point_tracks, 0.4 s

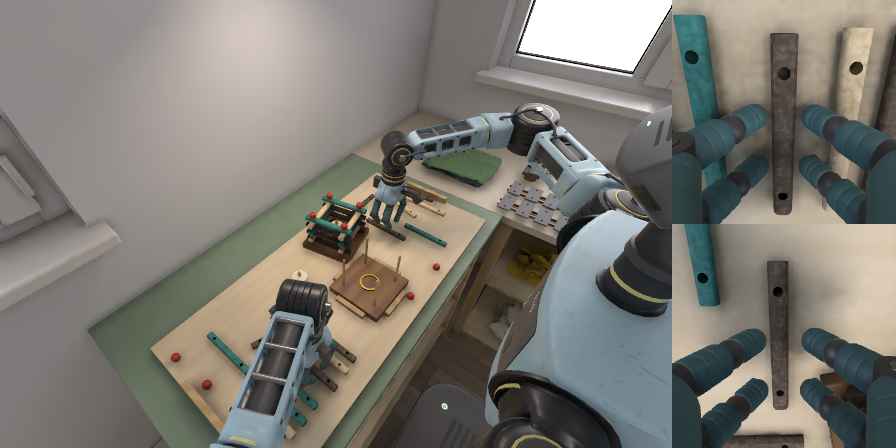R 144 -14 912, 1 73 68, -64 53 -56, 21, tips 19 -18 131, 19 19 131, -19 19 131, -19 -19 131. L -50 281 649, 1 73 68, 64 -53 56, 20, tips 19 18 131, 19 -18 131, -19 -18 131, -19 18 131. Base. Camera 681, -1 -73 -69
0: (391.2, 183.3, 0.830)
1: (390.4, 214.3, 0.923)
2: (382.4, 221.9, 0.901)
3: (0.019, -0.018, 0.131)
4: (0.019, 0.019, 0.131)
5: (-0.019, 0.019, 0.131)
6: (-0.019, -0.019, 0.131)
10: (306.0, 334.3, 0.567)
11: (316.8, 356.5, 0.660)
12: (303.2, 371.8, 0.638)
13: (0.019, 0.018, 0.131)
14: (0.019, -0.018, 0.131)
15: (-0.019, -0.018, 0.131)
16: (-0.019, 0.018, 0.131)
base: (0.000, 0.000, 0.000)

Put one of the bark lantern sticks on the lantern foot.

0: (391.3, 183.2, 0.829)
1: (390.5, 214.2, 0.923)
2: (382.6, 221.9, 0.900)
4: (0.019, 0.019, 0.130)
5: (-0.019, 0.019, 0.130)
6: (-0.019, -0.019, 0.130)
10: (306.1, 335.3, 0.570)
11: (315.9, 358.2, 0.662)
12: (304.3, 371.4, 0.643)
13: (0.019, 0.014, 0.131)
14: (0.019, -0.014, 0.131)
15: (-0.019, -0.014, 0.131)
16: (-0.019, 0.014, 0.131)
